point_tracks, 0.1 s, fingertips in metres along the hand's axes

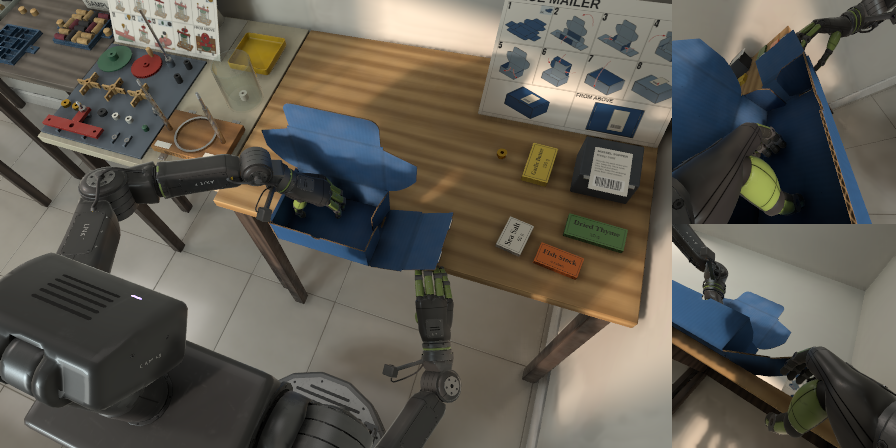R 190 125 1044, 2 -67 74, -14 -74 -66, 58, tips 15 10 125, 21 84 125, 5 83 125, -13 84 122, -28 86 110. L -39 -26 1136, 12 43 89, -99 4 12, 70, tips 15 -4 124, 21 -90 125, 4 -89 125, -12 -90 122, -27 -92 108. Base. Camera 1866, -14 -48 -87
0: (427.3, 323.6, 0.955)
1: (420.6, 290.3, 1.070)
2: (420.0, 267.2, 1.018)
3 thumb: (0.015, 0.010, 0.125)
4 index: (0.021, 0.084, 0.125)
5 middle: (0.005, 0.083, 0.125)
6 ring: (-0.013, 0.084, 0.122)
7 little: (-0.028, 0.086, 0.110)
10: (310.3, 187.5, 1.029)
11: (300.5, 213.0, 1.142)
12: (337.4, 211.6, 1.131)
13 thumb: (0.015, -0.004, 0.124)
14 index: (0.021, -0.090, 0.125)
15 middle: (0.004, -0.089, 0.125)
16 ring: (-0.012, -0.090, 0.122)
17 little: (-0.027, -0.092, 0.108)
base: (0.000, 0.000, 0.000)

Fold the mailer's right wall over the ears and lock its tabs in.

0: (431.8, 309.4, 0.919)
1: (418.9, 283.4, 1.040)
2: (415.0, 256.6, 0.997)
3 thumb: (0.016, 0.010, 0.125)
6 ring: (-0.013, 0.083, 0.122)
10: (311.6, 189.9, 1.036)
11: (299.8, 214.8, 1.148)
12: (337.4, 214.0, 1.139)
13 thumb: (0.015, -0.005, 0.124)
14 index: (0.021, -0.094, 0.125)
